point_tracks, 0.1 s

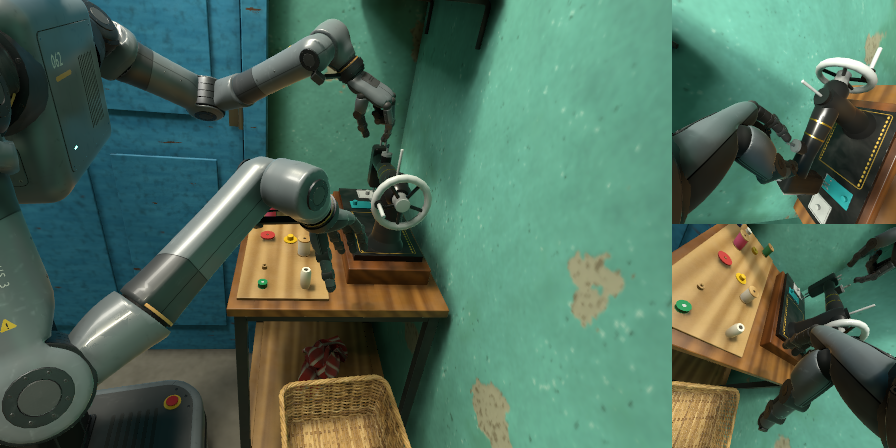R 6 74 699, 24 87 42, 26 -47 84, 96, tips 17 -13 122, 29 106 123, 6 107 125, -18 107 121. L 93 -212 897, 8 73 68, -93 -19 31, 17, tips 17 -23 124, 26 -69 126, 6 -44 75, -13 -40 66. Base. Camera 548, 10 -86 -50
0: (321.2, 204.4, 0.649)
1: (329.7, 282.9, 0.650)
2: (345.7, 246.7, 0.748)
3: (0.017, -0.013, 0.122)
4: (0.029, 0.106, 0.123)
5: (0.006, 0.107, 0.125)
6: (-0.018, 0.107, 0.121)
10: (374.6, 81.3, 0.815)
11: (367.4, 131.0, 0.902)
12: (382.6, 132.8, 0.891)
13: (0.017, -0.023, 0.124)
14: (0.026, -0.069, 0.126)
15: (0.006, -0.044, 0.075)
16: (-0.013, -0.040, 0.066)
base: (0.000, 0.000, 0.000)

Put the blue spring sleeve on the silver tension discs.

0: (320.9, 204.1, 0.649)
1: (329.5, 282.5, 0.651)
2: (345.5, 246.5, 0.748)
4: (0.029, 0.106, 0.124)
10: (353.1, 89.0, 0.840)
11: (347.5, 136.4, 0.927)
12: (362.2, 138.1, 0.917)
13: (0.016, -0.023, 0.124)
16: (-0.013, -0.041, 0.066)
